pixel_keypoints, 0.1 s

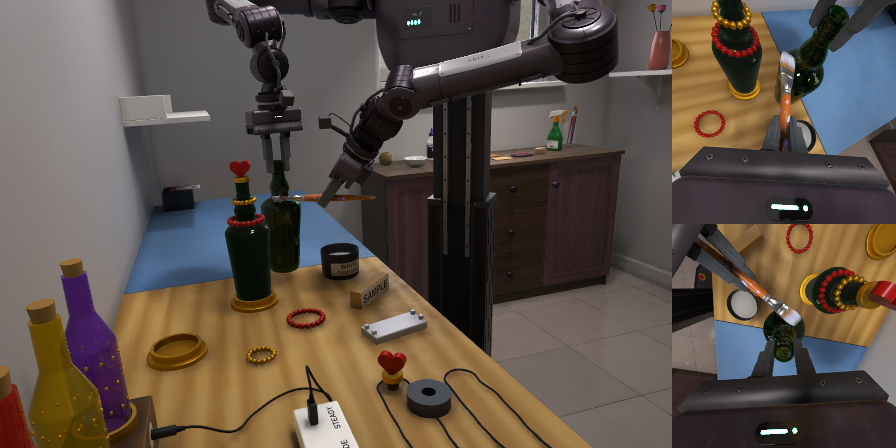R -125 -124 1065, 6 96 27, -85 19 -49, 26. L -23 -53 1030, -52 70 50, 20 -46 86, 10. Base. Camera 429, -6 -96 -27

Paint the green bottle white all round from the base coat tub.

R437327501446412491437412511 L520395501491458496489464505 B500500500
